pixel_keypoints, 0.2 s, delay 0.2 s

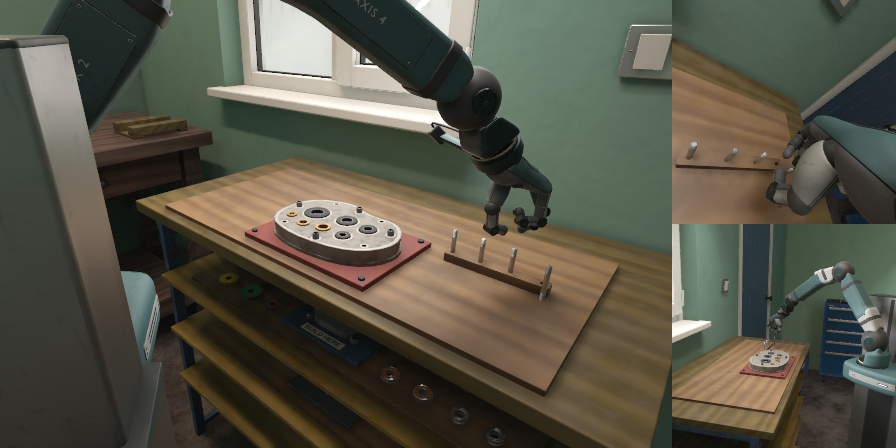R 266 19 651, -1 91 41, 97 -9 23, 9, tips 18 30 107, 18 64 107, 6 43 74. Base. Camera 385, 1 -91 -41

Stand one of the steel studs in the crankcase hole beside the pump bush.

R734433456704551459725549458t500500500i500499500m500500499 B500500500
